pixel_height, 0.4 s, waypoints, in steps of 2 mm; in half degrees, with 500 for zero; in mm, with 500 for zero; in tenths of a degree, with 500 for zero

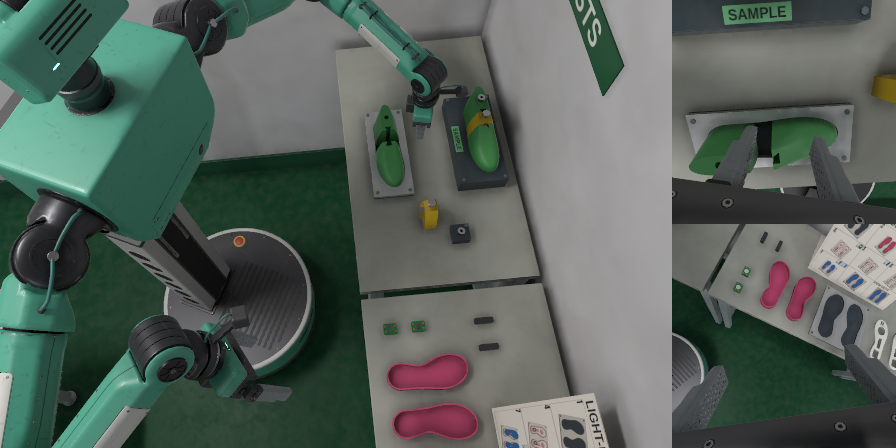R -160 876 123, 53 85 1, 57 -34 -75, 110. L 174 1224 814, 1 100 -1, -16 -1 -99, 50. Base. Camera 2203, -5 92 39, 100 5 0

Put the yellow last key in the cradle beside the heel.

R264365663500500500500 L429169491487522451500 B500500500
